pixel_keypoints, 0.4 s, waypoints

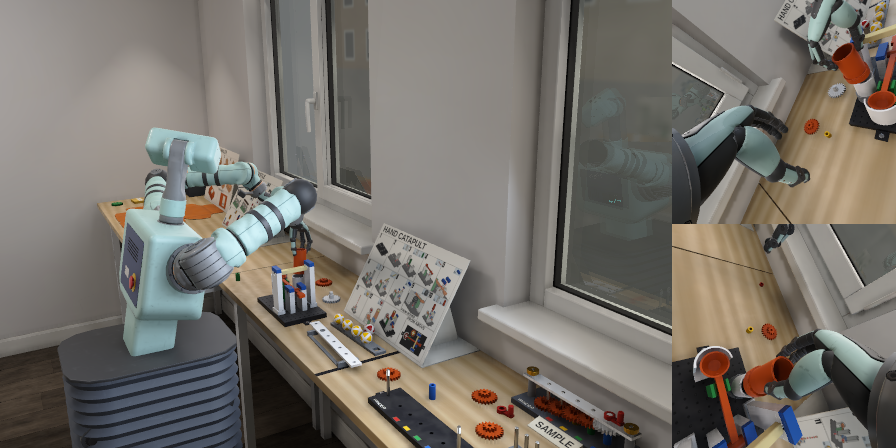R -119 86 2065, -5 99 14, 54 -9 84, 34, tips 12 18 105, 20 64 106, 3 65 104. L -208 0 2223, 3 96 27, -100 2 5, 57, tips 12 -5 105, 18 -74 105, 3 -74 105. Base. Camera 816, -3 -96 -27

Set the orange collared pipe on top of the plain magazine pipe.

R465485500458543503466540497t501512498i500495499m500495499 L437448500428499500450498500t500500500i500500500m500500500 B500500500
